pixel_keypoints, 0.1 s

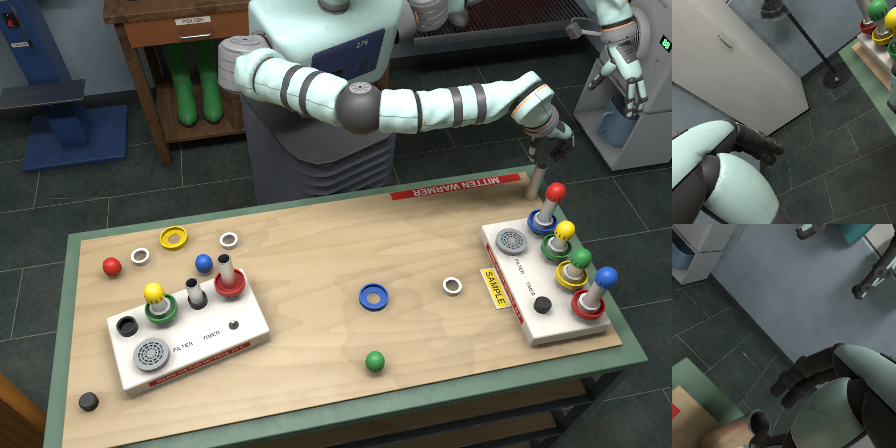R 423 -136 1142, 0 62 79, 98 -16 13, 34, tips 13 16 104, 20 63 105, 6 62 105. L 552 -250 1132, 0 62 79, -53 -67 52, 81, tips 13 10 103, 18 -89 104, 3 -90 105. Base. Camera 1806, 0 -62 -79

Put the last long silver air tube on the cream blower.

R725331501693402501721396502t500500500 L797236500 B500500500
